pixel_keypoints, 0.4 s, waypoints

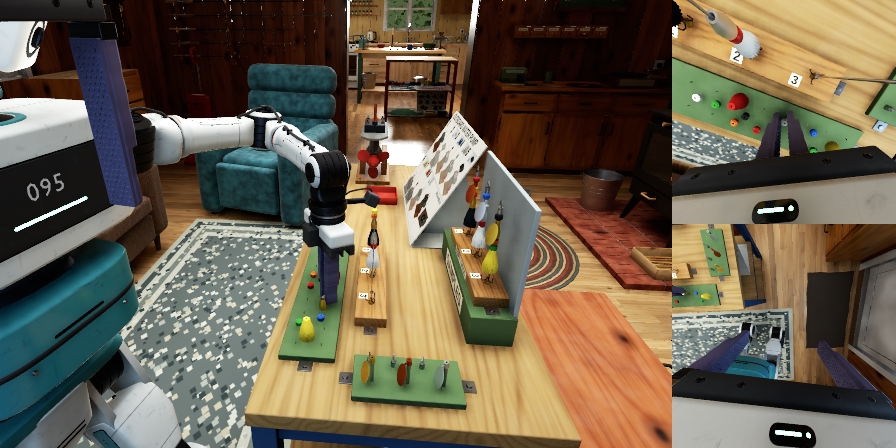R -185 2 271, 0 90 43, -29 41 -86, 128. L -15 139 845, 0 90 43, 41 39 -82, 12. Base. Camera 1318, 0 -90 -43

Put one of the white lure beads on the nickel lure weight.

R145191500293444500109598500 L491505486494591493490584482 B499500500
